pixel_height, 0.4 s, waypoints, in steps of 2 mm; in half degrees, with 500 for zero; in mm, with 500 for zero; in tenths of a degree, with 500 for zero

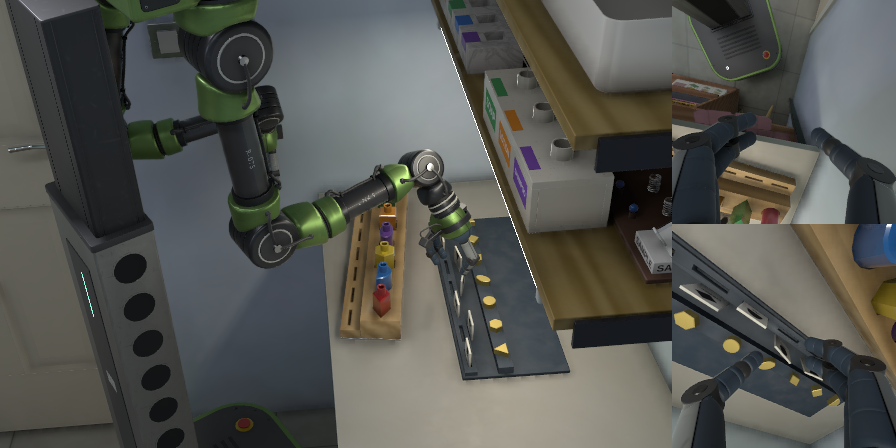R 177 1199 1502, 5 99 15, -74 -6 67, 45, tips 0 -32 146, 12 31 147, -12 31 147. L -220 1169 1813, 0 100 0, -19 0 98, 60, tips 0 39 145, 12 -38 146, -12 -38 146. Base. Camera 2108, -3 59 81, 100 5 0

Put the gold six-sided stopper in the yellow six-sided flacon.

R494307437485537508500t500500500i500500500m500500500 L268176470500500500501t500501500i500500500m500500500 B500500500
